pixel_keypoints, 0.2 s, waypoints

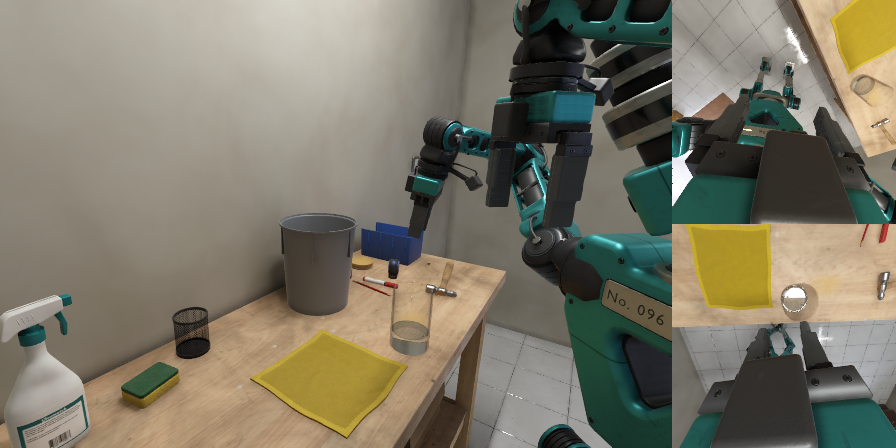R 182 8 804, -15 91 40, 43 -30 85, 45. L 222 -22 426, -2 97 25, -18 -25 95, 94. Camera 545, 2 -97 -25

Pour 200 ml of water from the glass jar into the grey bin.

R588454527567532534578520527 L703311500
